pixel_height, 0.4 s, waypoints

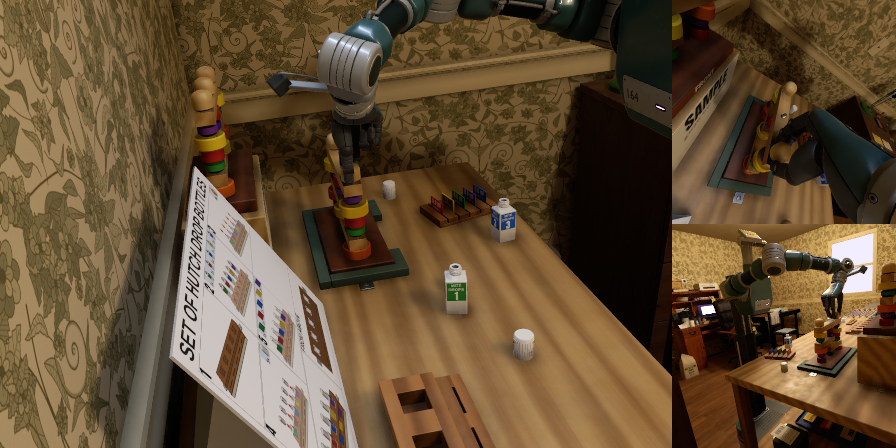R -16 393 955, -3 100 -1, 5 1 100, 27, tips 16 25 125, 25 66 126, 6 67 125, -10 42 56, -22 41 51. Base. Camera 572, -5 45 89, 100 10 0

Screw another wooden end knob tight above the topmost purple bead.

R349169181501408500510t499495500i500507500m500507500r500499501l500500501 B500500500
